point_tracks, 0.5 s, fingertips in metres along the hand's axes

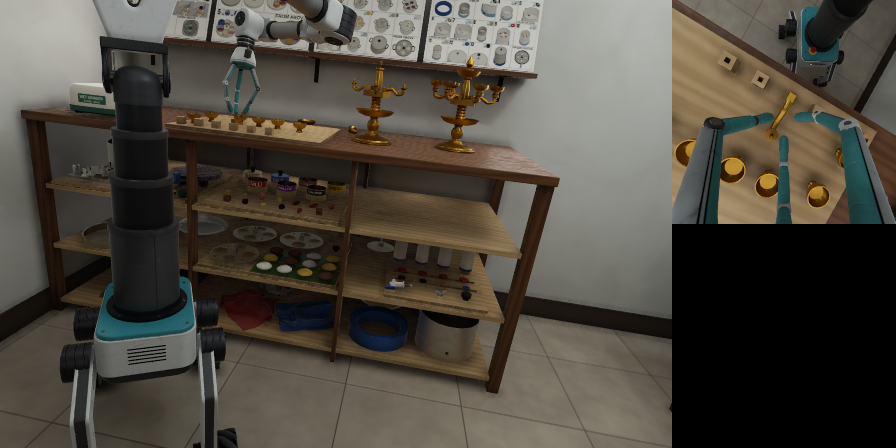R -336 -389 1443, -14 99 8, -98 -15 12, 37, tips 0 -25 199, 21 12 200, -21 12 199. Base. Camera 1016, 10 -94 -33
0: (240.9, 73.2, 1.433)
1: (244.4, 109.9, 1.439)
2: (228.6, 108.0, 1.447)
3 thumb: (0.000, -0.025, 0.199)
4 index: (0.021, 0.012, 0.200)
5 middle: (-0.021, 0.012, 0.199)
base: (0.000, 0.000, 0.000)

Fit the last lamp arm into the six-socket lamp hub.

0: (239.5, 82.9, 1.436)
1: (243.1, 119.5, 1.442)
2: (227.3, 117.5, 1.449)
3 thumb: (0.000, -0.025, 0.200)
5 middle: (-0.022, 0.012, 0.199)
